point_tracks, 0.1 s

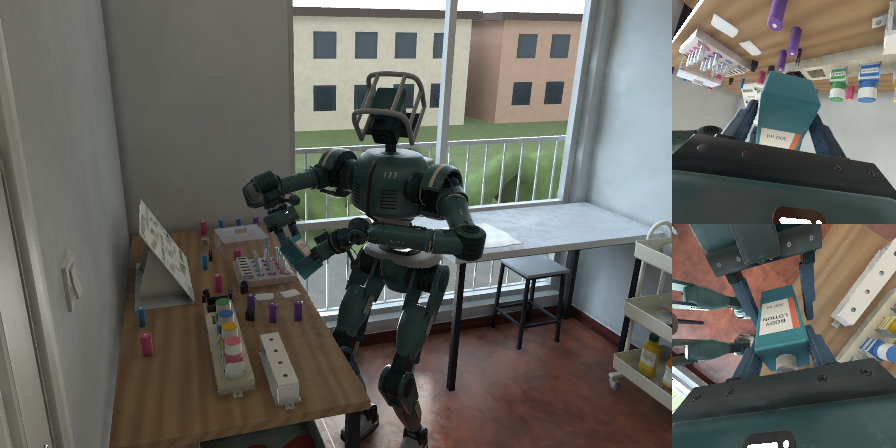R -124 71 1643, 39 91 11, -43 29 -85, 54. L -93 109 1639, -74 43 52, -44 29 -85, 70. Base. Camera 853, 1 -95 -32
0: (277.1, 209.9, 1.630)
1: (299.4, 243.1, 1.675)
2: (287.0, 251.1, 1.612)
10: (333.6, 243.4, 1.576)
11: (296.1, 265.2, 1.600)
12: (310.8, 254.8, 1.677)
base: (0.000, 0.000, 0.000)

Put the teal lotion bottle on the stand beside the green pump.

0: (277.0, 209.7, 1.630)
1: (298.0, 243.7, 1.668)
2: (288.4, 249.9, 1.619)
10: (335.0, 242.6, 1.574)
11: (297.4, 264.4, 1.598)
12: (312.1, 254.0, 1.675)
